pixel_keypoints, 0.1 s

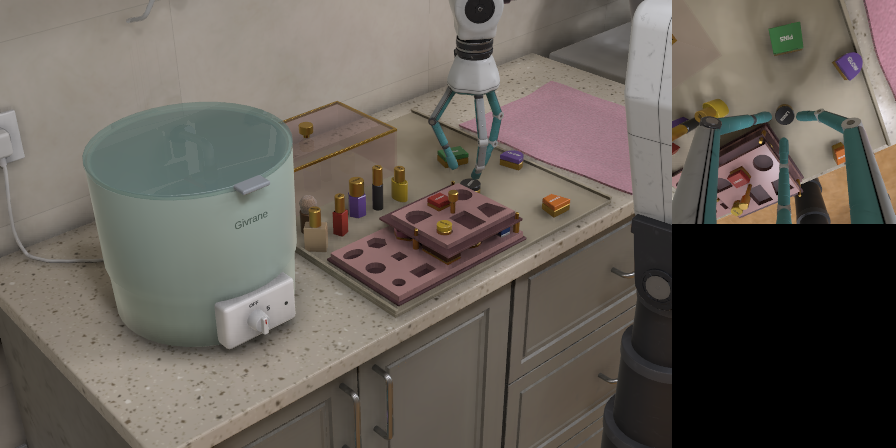R 232 -100 1739, 4 86 51, 93 15 -32, 44, tips 0 -28 199, 25 14 199, -24 14 199. Base. Camera 879, -4 -86 -51

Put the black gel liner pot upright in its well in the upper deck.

R635330506616421505649427507t500500500i500500500m500500500 B500500500
